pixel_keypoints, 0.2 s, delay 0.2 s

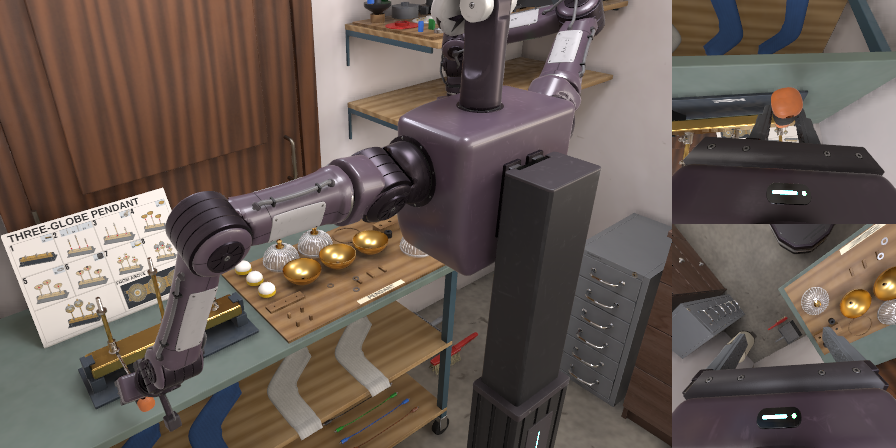R 343 -239 1546, 11 88 46, -99 15 -6, 110. L -401 339 1130, -47 40 78, -80 18 -57, 33. Base. Camera 933, -4 -87 -49

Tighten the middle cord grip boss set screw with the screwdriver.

R620308500642366500597376500 L290752479299752511307741489 B500500500
